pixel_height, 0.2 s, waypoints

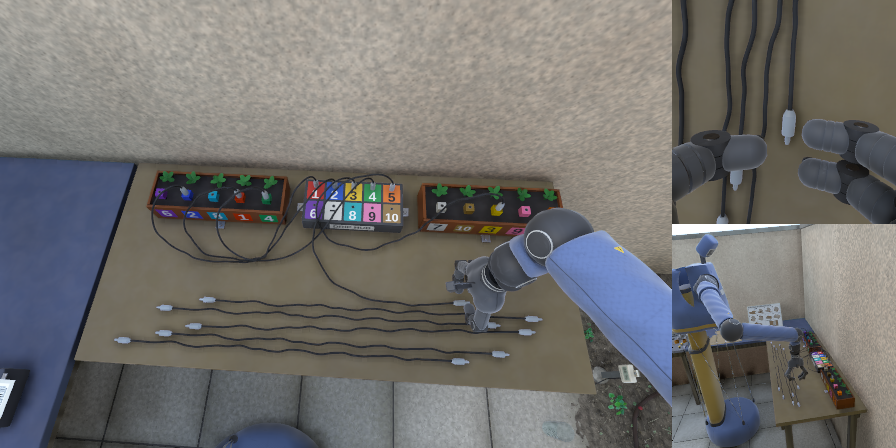R 294 854 185, 0 100 -1, -3 1 100, 22, tips 0 -23 159, 15 22 160, -15 21 160. Base. Camera 927, -1 91 41, 100 1 0

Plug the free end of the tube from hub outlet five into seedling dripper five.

R455301024492492499500t500500500i500501500m500500500 B500500499
